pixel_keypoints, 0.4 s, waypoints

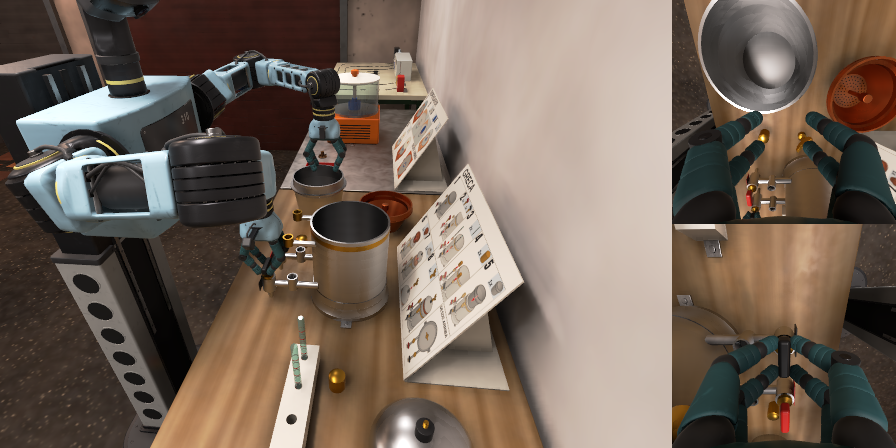R -152 88 814, 1 84 55, -99 -5 10, 9, tips 19 -12 131, 19 13 131, -19 13 130, -19 -13 131. L -29 -170 1053, 2 84 54, 99 4 -10, 44, tips 19 30 131, 19 -30 131, -19 -30 131, -19 30 131. Base. Camera 634, -2 -84 -55

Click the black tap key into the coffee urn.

R423485493437555493421554494t500497499i500503499m500503499r500496499 L487348500499410501479409500t500500500i500500500m500500500r500500500 B500500500
